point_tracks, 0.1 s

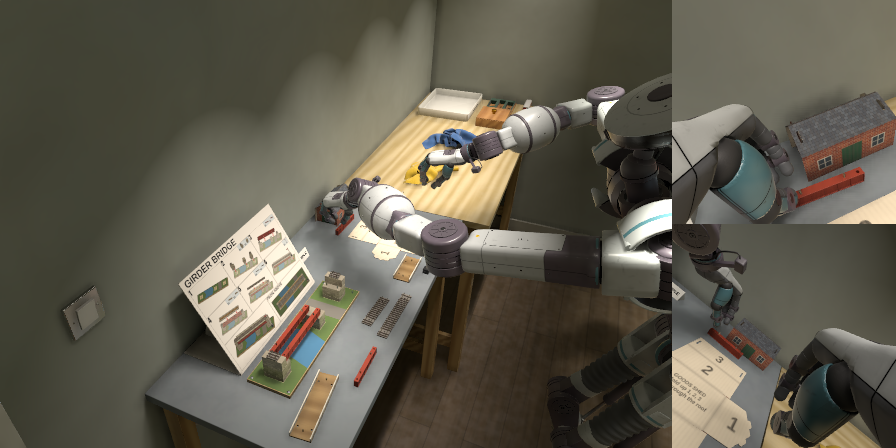R 341 -151 1885, -23 66 71, -89 -45 12, 14, tips 21 41 153, 30 75 154, 5 75 154. L 10 -19 1888, 6 62 78, 88 34 -33, 15, tips 22 -40 153, 30 -76 154, 5 -76 154. Camera 1939, -2 -84 -55
0: (441.6, 156.3, 1.799)
1: (433.3, 183.3, 1.882)
2: (424.8, 179.2, 1.887)
3: (0.021, 0.041, 0.153)
4: (0.030, 0.075, 0.154)
5: (0.005, 0.075, 0.154)
10: (335.9, 195.9, 1.794)
11: (342.2, 219.3, 1.882)
12: (333.6, 216.0, 1.894)
13: (0.022, -0.040, 0.153)
14: (0.030, -0.076, 0.154)
15: (0.005, -0.076, 0.154)

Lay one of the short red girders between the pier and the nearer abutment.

0: (441.5, 156.3, 1.799)
1: (433.2, 183.3, 1.882)
2: (424.7, 179.2, 1.887)
10: (336.6, 196.2, 1.798)
11: (343.0, 219.7, 1.886)
12: (333.6, 216.1, 1.898)
13: (0.022, -0.037, 0.153)
14: (0.030, -0.079, 0.154)
15: (0.005, -0.079, 0.154)
